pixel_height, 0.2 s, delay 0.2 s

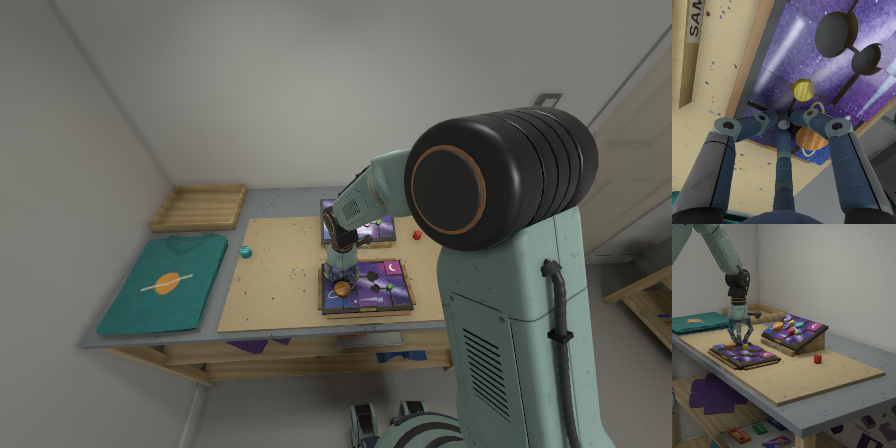R 18 622 359, 1 100 0, 1 0 -100, 19, tips 0 -18 147, 15 9 147, -15 9 146. Base. Camera 678, 0 74 68, 100 0 0

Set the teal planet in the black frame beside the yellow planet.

R341270074500500500501t500500500i500500500m500499500 B500500500
